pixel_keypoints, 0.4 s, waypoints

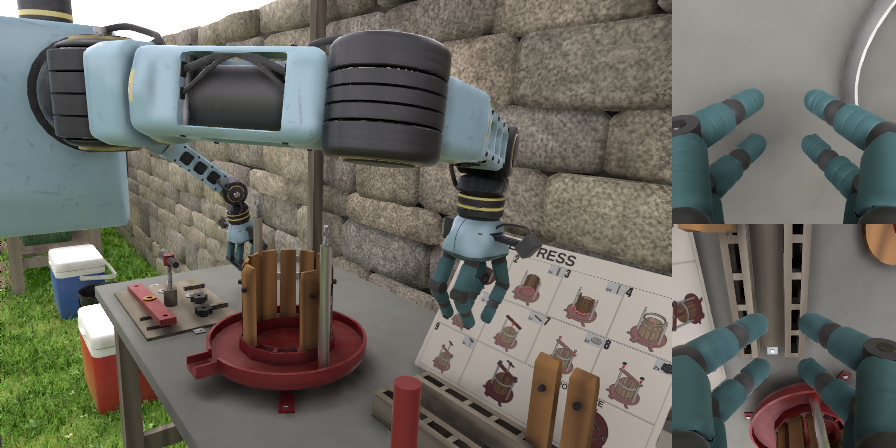R 181 120 694, -6 97 22, -82 8 -57, 19, tips 19 -18 131, 19 18 131, -19 18 131, -19 -18 131. L -241 111 1411, 14 90 41, 63 -40 67, 26, tips 19 21 131, 19 -21 131, -19 -21 131, -19 21 131. Base. Camera 493, 3 -97 -22

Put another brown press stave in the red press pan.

R725541457722666459705676458i500500500m500500500r500500500 L404500500421551502406564498t500499500i500500500m500500500r500500500
